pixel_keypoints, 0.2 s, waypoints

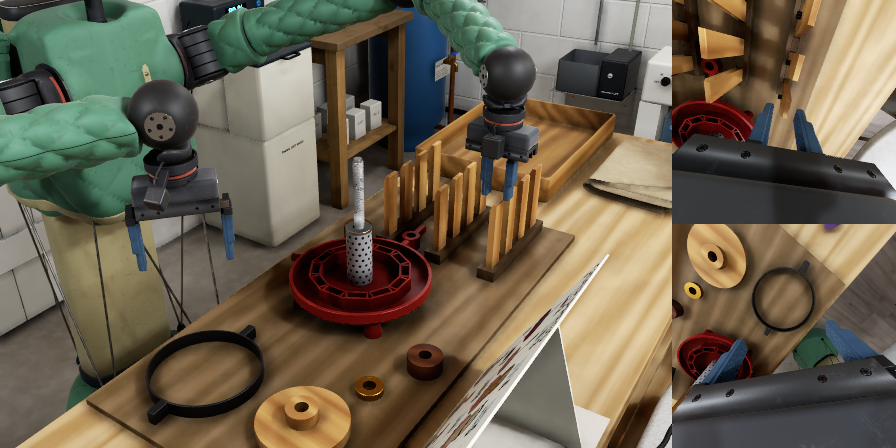R -210 43 1027, 4 87 49, -98 13 -15, 110. L 282 -59 1278, 3 87 49, 81 26 -52, 30. Camera 1629, -3 -87 -49

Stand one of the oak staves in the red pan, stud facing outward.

R338430500 L665354501672455501646445501
